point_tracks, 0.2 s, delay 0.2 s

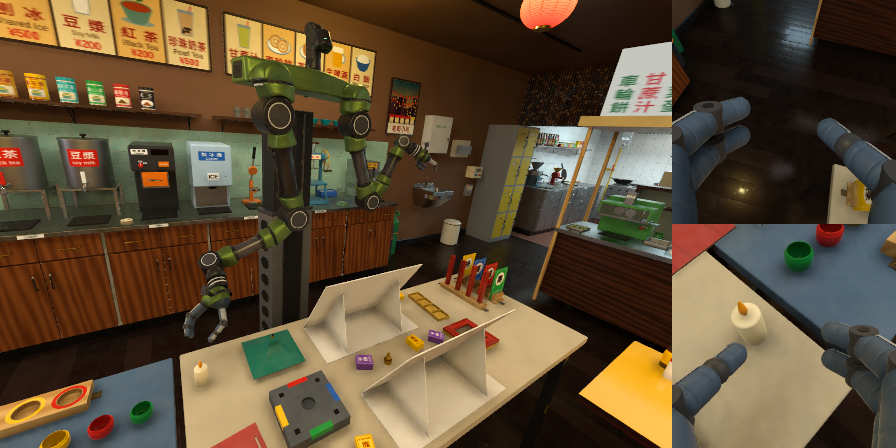R -414 339 859, -20 83 -52, -98 -14 16, 55, tips 0 -37 145, 12 36 147, -12 36 147. L 514 -308 1542, 58 40 71, 66 28 -70, 50, tips 0 34 146, 12 -33 147, -12 -33 147. Base. Camera 722, 7 -95 -31
0: (216.5, 295.6, 0.921)
1: (211.1, 335.9, 0.853)
2: (189.0, 330.9, 0.865)
3: (0.000, -0.037, 0.145)
4: (0.012, 0.036, 0.147)
5: (-0.012, 0.036, 0.147)
10: (420.4, 154.5, 1.457)
11: (434.0, 168.0, 1.518)
12: (422.7, 166.2, 1.567)
13: (0.000, 0.034, 0.146)
14: (0.012, -0.033, 0.147)
15: (-0.012, -0.033, 0.147)
base: (0.000, 0.000, 0.000)

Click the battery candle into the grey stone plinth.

0: (218.2, 302.5, 0.883)
1: (212.7, 345.2, 0.814)
2: (189.6, 339.9, 0.826)
3: (0.000, -0.037, 0.146)
10: (420.4, 154.5, 1.457)
11: (434.1, 168.0, 1.518)
12: (422.7, 166.2, 1.567)
13: (0.000, 0.034, 0.145)
14: (0.012, -0.034, 0.147)
15: (-0.012, -0.034, 0.147)
